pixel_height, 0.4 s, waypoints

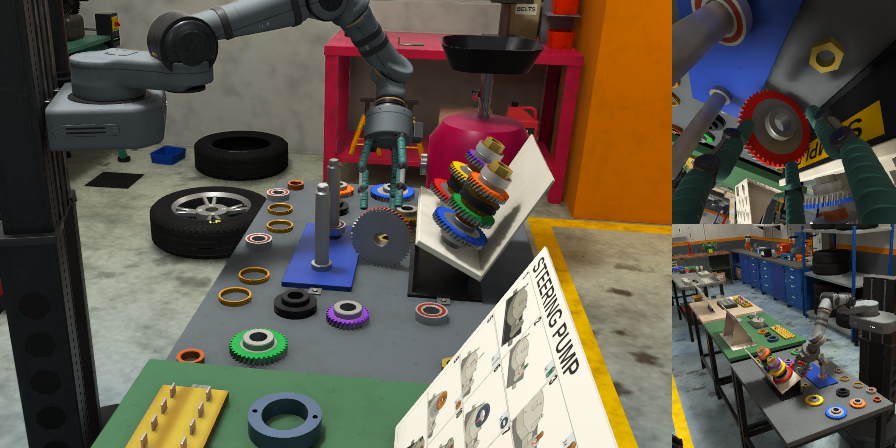R 111 514 1376, -5 80 -60, 43 56 71, 69. Base. Camera 583, 1 38 93, 100 -2 0

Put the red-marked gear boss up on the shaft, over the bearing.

R386222031477495510500 B500500500
